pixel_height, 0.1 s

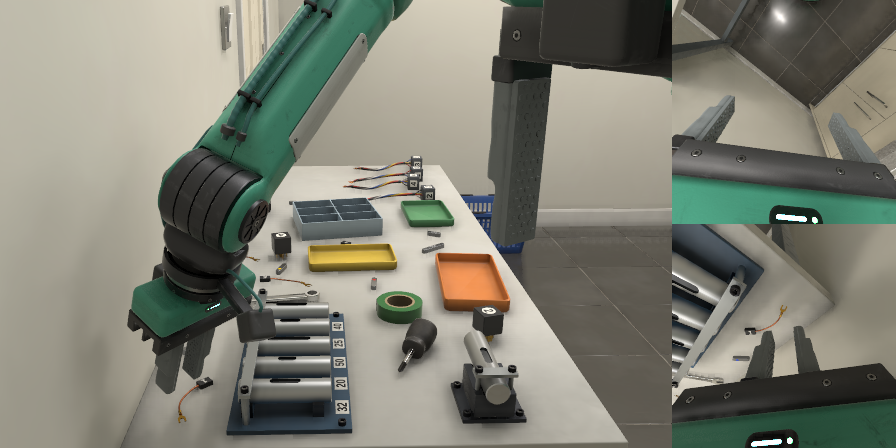R -158 366 581, -26 94 22, -62 1 -78, 23. L 114 100 240, 0 100 0, 52 0 -86, 110. Camera 423, 0 34 94, 100 0 0

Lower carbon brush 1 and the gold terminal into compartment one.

R180370058500500500500 L627257322
